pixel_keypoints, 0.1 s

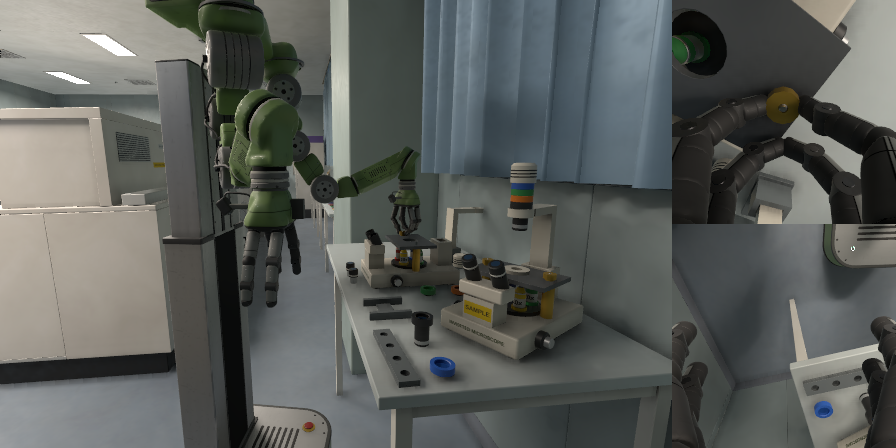R -100 93 577, 1 98 17, 14 -17 98, 126, tips 18 -74 147, 18 74 147, -18 74 147, -18 -74 147. L 253 24 1269, 1 99 17, -62 -13 78, 17, tips 19 15 145, 18 -17 146, -18 -4 144, -18 4 144. Base. Camera 1195, -2 -99 -17

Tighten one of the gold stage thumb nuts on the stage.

R435474500 L569458499567507495571509504t500460471i500555452m500549449r500452450 B500500500
